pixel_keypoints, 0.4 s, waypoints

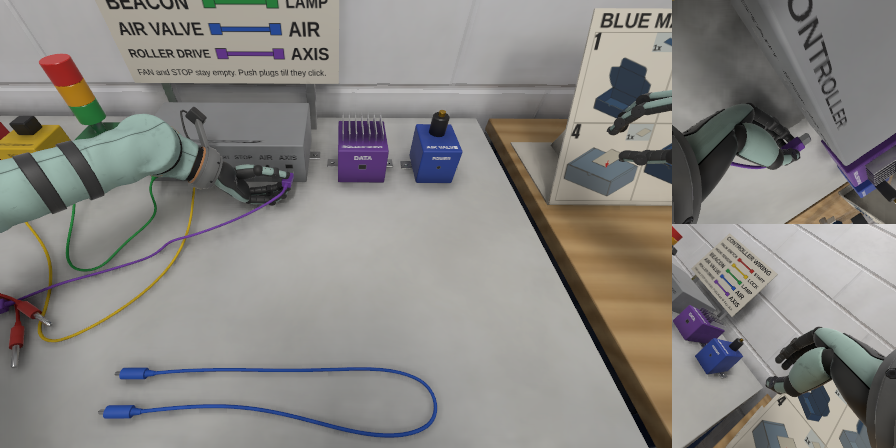R 354 -102 382, -28 6 96, -33 -94 -4, 22, tips 13 22 105, 18 56 105, 4 56 105. L -92 -75 551, 97 -13 19, 7 -65 -76, 8, tips 13 -27 105, 17 -49 106, 3 -48 104. Base. Head 0 34. Camera 407, 0 -65 -76

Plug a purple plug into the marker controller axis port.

R902308499792396499783353500t501500500i500500500m500500500 L377449496446425513447437502t501490497i500506498m500504498 B500500500 E500499
